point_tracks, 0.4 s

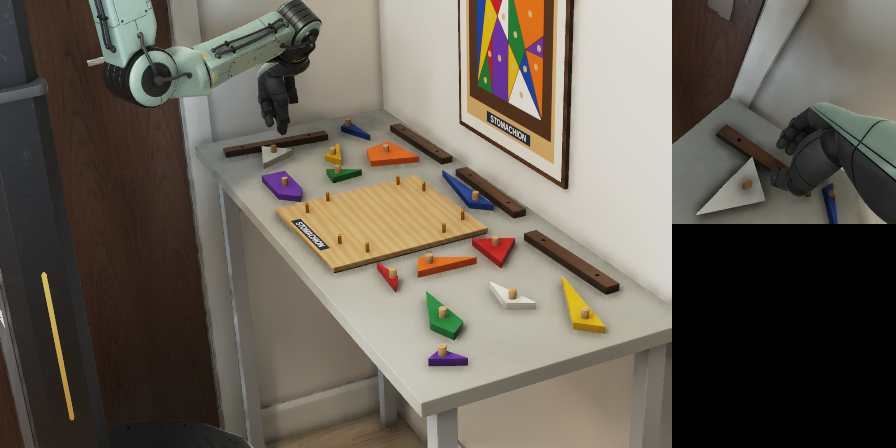R -116 -206 2257, 6 90 43, -33 -39 86, 33, tips 20 31 148, 30 83 149, 8 83 149, -13 49 78. Base. Camera 834, -6 -90 -43
0: (272.4, 63.7, 2.205)
1: (281.1, 125.2, 2.234)
2: (273.6, 116.9, 2.280)
3: (0.020, 0.031, 0.148)
4: (0.030, 0.083, 0.149)
5: (0.008, 0.083, 0.149)
6: (-0.013, 0.049, 0.078)
base: (0.000, 0.000, 0.000)

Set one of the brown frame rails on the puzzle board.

0: (272.2, 64.1, 2.207)
1: (281.1, 125.9, 2.234)
2: (273.1, 116.9, 2.284)
3: (0.020, 0.029, 0.148)
4: (0.031, 0.083, 0.150)
6: (-0.013, 0.049, 0.080)
